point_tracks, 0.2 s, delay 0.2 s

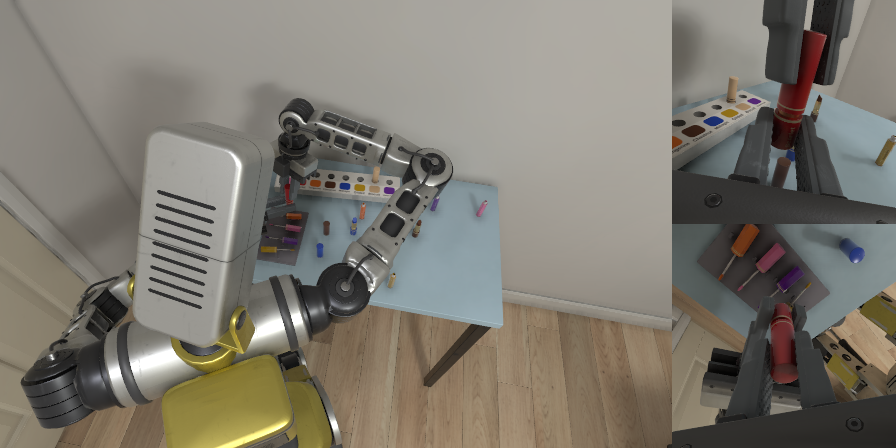R -114 -79 1006, -16 67 72, 77 54 -33, 18. L -116 -52 1046, 94 -26 21, 33 79 -51, 18. Base. Camera 999, 3 -55 -84
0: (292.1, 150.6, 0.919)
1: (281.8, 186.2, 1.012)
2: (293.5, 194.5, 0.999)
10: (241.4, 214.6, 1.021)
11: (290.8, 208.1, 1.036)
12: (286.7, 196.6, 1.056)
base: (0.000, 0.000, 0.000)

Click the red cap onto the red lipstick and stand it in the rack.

0: (292.4, 153.5, 0.927)
1: (284.9, 190.5, 1.017)
2: (290.9, 194.8, 1.010)
10: (241.4, 214.6, 1.021)
11: (289.8, 205.4, 1.041)
12: (287.6, 199.2, 1.051)
